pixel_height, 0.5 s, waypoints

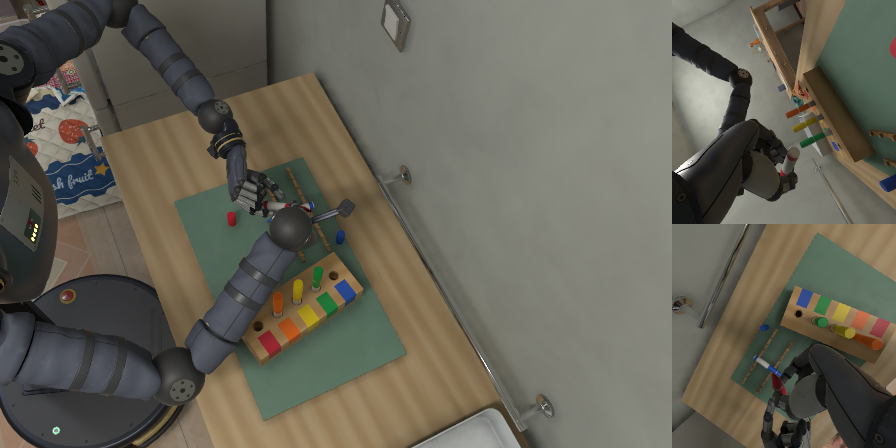R 14 1086 595, -20 47 86, 33 86 -40, 4, tips 15 33 124, 16 60 125, 7 44 64, -10 41 57, -21 41 52. L -31 1108 623, 89 27 -36, 37 1 93, 15, tips 15 -26 124, 15 -69 125, 7 -43 71, -10 -41 63, -21 -40 56. Base. Camera 1302, 8 88 46, 100 -9 0

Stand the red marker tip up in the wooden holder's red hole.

R289244211486496461496t501514495i502486495m500501499r499503498l500500500 L274195160499452532501t500500500i500500500m500500503r500500503l500500502 B500500500
